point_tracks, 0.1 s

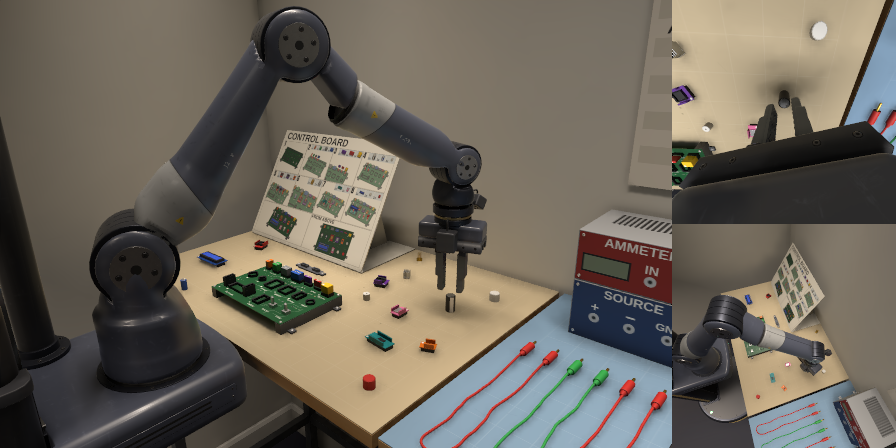R 210 109 935, 4 95 32, 89 11 -44, 24. Base. Camera 1315, -4 -95 -32
0: (451.7, 220.3, 0.897)
1: (438.1, 280.7, 0.945)
2: (461.7, 284.6, 0.926)
base: (0.000, 0.000, 0.000)

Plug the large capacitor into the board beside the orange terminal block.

0: (451.4, 221.5, 0.898)
1: (436.5, 281.5, 0.947)
2: (462.7, 285.8, 0.925)
